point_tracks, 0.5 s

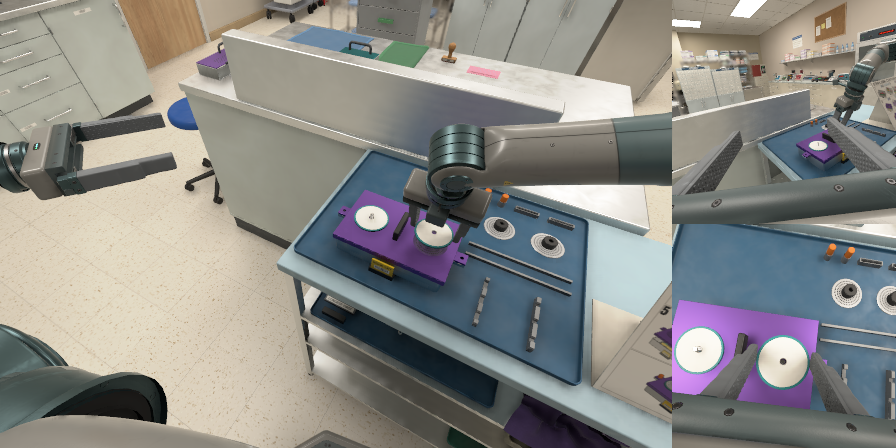R 206 7 647, 19 36 92, 87 37 -32, 79. L -284 -136 508, 89 -30 35, 46 64 -61, 128. Base. Camera 600, 0 -65 -76
0: (442.4, 202.1, 0.537)
1: (412.1, 217.7, 0.663)
2: (458.9, 235.7, 0.631)
10: (72.1, 155.4, 0.465)
11: (165.6, 162.7, 0.462)
12: (154.8, 118.8, 0.553)
base: (0.000, 0.000, 0.000)

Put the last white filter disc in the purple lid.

0: (438.9, 212.8, 0.557)
1: (411.2, 226.4, 0.682)
2: (454.2, 243.3, 0.651)
10: (72.2, 155.3, 0.465)
11: (165.7, 162.7, 0.462)
12: (154.8, 118.7, 0.553)
